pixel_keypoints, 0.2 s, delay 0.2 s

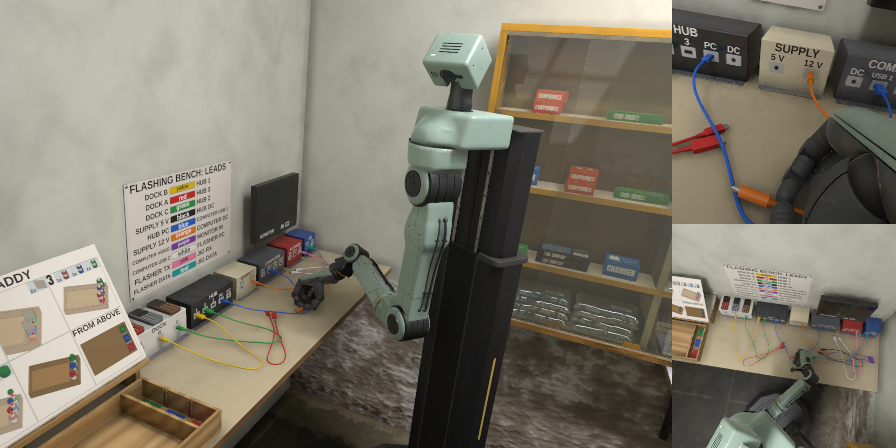R -114 292 1706, -32 95 -7, -81 -24 53, 0, tips 23 44 129, 26 62 131, 8 53 79, -13 49 71. Base. Camera 817, 7 -95 -31

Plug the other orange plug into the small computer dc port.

R478557493468608491464605491t499504498i500497498m500500500r500501500 B500500500
